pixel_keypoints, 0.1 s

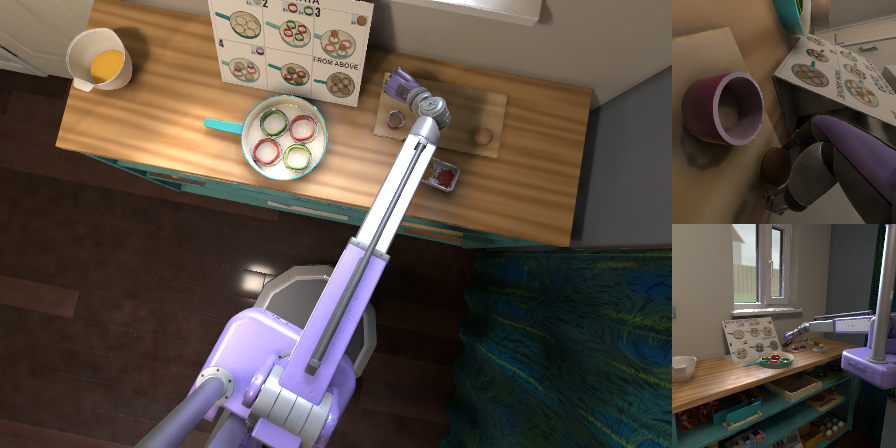R 192 -418 1107, 25 -56 79, -93 -37 4, 30, tips 15 14 122, 15 81 123, 6 36 87, -9 32 78, -18 32 70. Base. Camera 1105, 0 -8 -100

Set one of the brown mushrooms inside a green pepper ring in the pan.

R558308503569294503556287503t500504500i500490500m500499499r500500500l501500500
